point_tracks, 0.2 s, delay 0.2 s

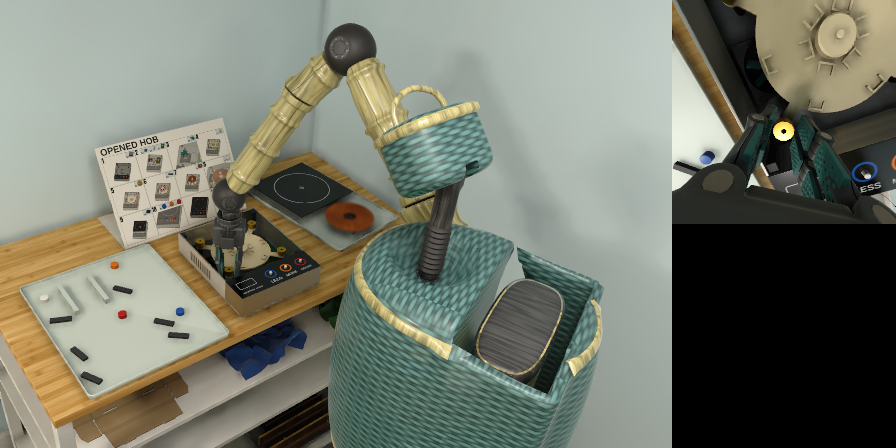R -292 115 1825, -9 82 57, 100 6 8, 30. Base. Camera 1233, 10 -82 -57
0: (228.3, 229.6, 1.756)
1: (218.9, 264.7, 1.823)
2: (237.4, 265.7, 1.827)
base: (0.000, 0.000, 0.000)

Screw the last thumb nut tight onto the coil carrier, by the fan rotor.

0: (228.6, 229.8, 1.757)
1: (221.5, 269.6, 1.808)
2: (234.7, 261.4, 1.842)
